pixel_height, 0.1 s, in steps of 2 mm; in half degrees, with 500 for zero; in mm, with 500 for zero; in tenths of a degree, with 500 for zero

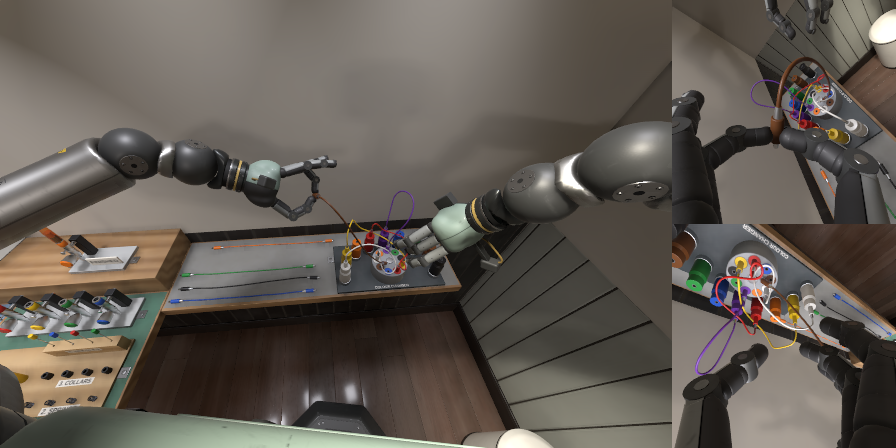R 175 384 317, -37 85 37, -71 0 -71, 29, tips 0 -24 145, 23 41 147, 0 23 147, -23 41 147. L -43 322 383, 88 45 13, -29 74 -61, 5, tips 0 6 129, 23 -79 145, 0 -17 130, -23 -89 140. Base. Camera 1514, 0 72 69, 100 0 0

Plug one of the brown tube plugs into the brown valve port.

R416240565500500500501t500500500i500500500m500500500r500500500 L321184614529514497495t500484487i500500500m500527482r500500500 B500500500
